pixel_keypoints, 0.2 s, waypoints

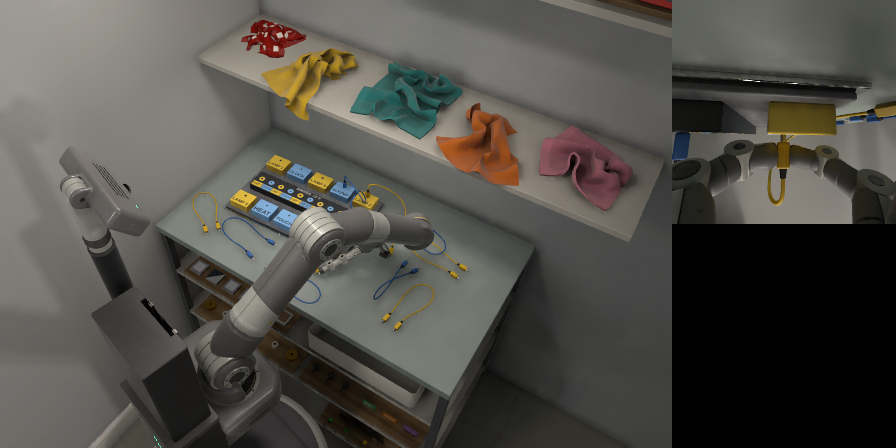R -6 28 1759, -81 3 58, -43 65 -62, 6, tips 0 -17 157, 30 126 156, 0 13 159, -30 126 155. Base. Camera 1381, 0 -67 -74

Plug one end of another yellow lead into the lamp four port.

R531511500498510499495515502t500508496i500500499m500486492r500500500 B500500500
